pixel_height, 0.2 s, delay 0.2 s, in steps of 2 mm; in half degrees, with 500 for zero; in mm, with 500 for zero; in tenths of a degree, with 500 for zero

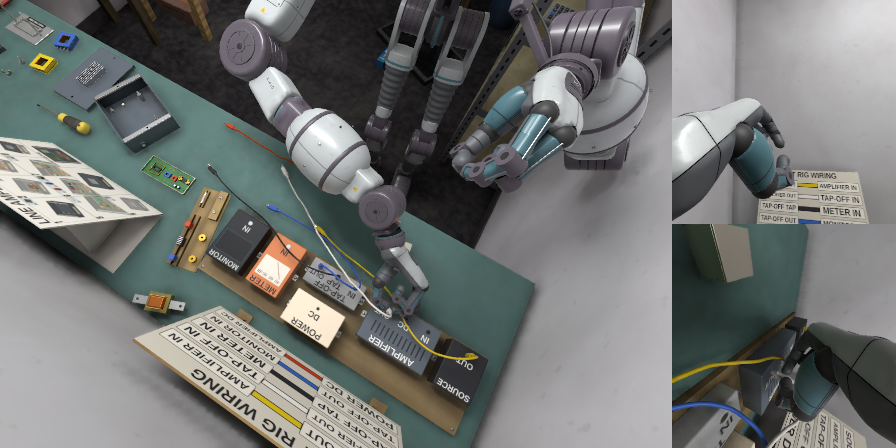R 140 769 51, -37 48 -80, 93 14 -35, 0, tips 24 44 133, 27 69 136, 9 56 78. L 155 340 179, -71 52 -47, 3 70 72, 5, tips 24 -40 133, 27 -77 135, 8 -54 93. Base. Camera 1650, 2 94 33, 100 -3 0

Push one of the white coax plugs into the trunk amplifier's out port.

R387312440477499500500t502511495i502489494m500500500 L459175655500500500501t500501500i500500500m501500500 B500500500
